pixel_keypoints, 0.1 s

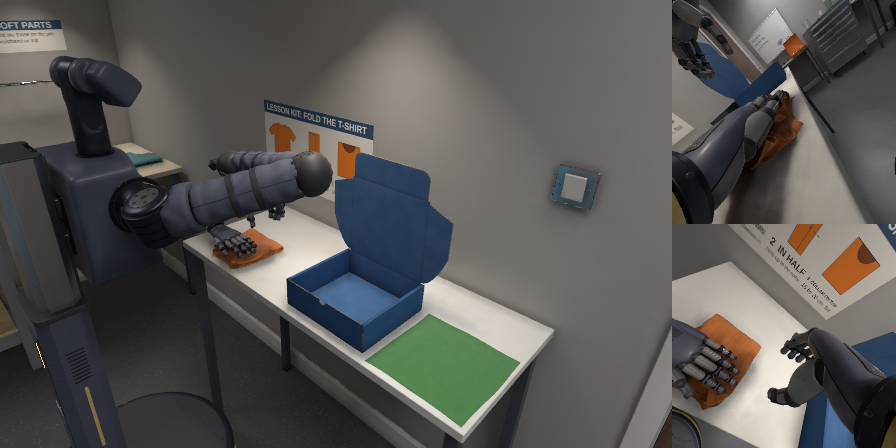R -215 -15 1317, -2 90 44, 65 -33 69, 59, tips 14 10 125, 21 84 125, 4 84 125, -13 84 122, -28 87 109. L -332 129 1453, 32 94 10, -63 14 76, 30, tips 56 -104 75, 27 -143 97, 5 -153 101, -18 -145 98, -40 -123 85. Base. Camera 1549, 1 -90 -44

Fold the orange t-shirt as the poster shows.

R424434500415498498437484502t500500500i500501500m500500500r500501500l500500500 L386510497396563495402561500t500500500i500500500m500499500r500500500l500500500 B500500500
